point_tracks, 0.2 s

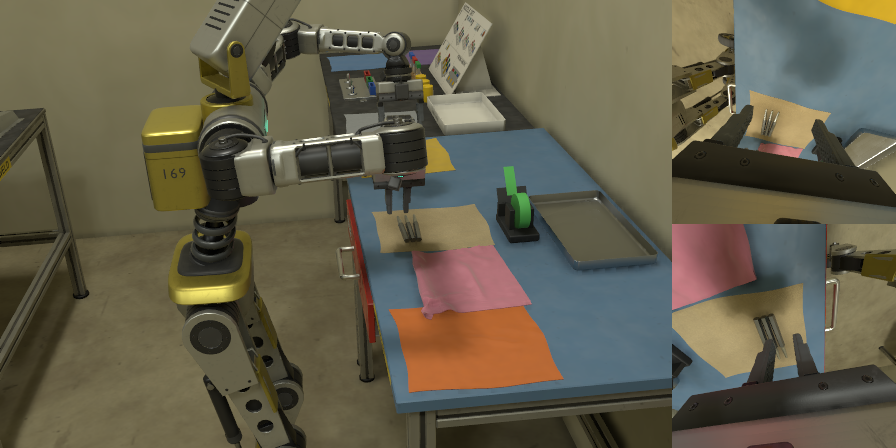R 138 -38 1736, 4 75 66, -100 8 -3, 26. L 165 -236 1932, 8 98 20, 99 -9 7, 83. Base. Camera 1713, -6 -90 -44
0: (397.4, 163.3, 1.657)
1: (406.6, 205.3, 1.736)
2: (386.4, 206.9, 1.735)
10: (397.8, 80.1, 1.908)
11: (421.0, 126.9, 1.935)
12: (380.6, 130.4, 1.928)
base: (0.000, 0.000, 0.000)

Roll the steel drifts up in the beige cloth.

0: (396.0, 166.3, 1.661)
1: (405.2, 208.3, 1.740)
2: (385.0, 209.9, 1.739)
10: (395.1, 89.7, 1.899)
11: (415.8, 136.8, 1.926)
12: (380.3, 139.9, 1.921)
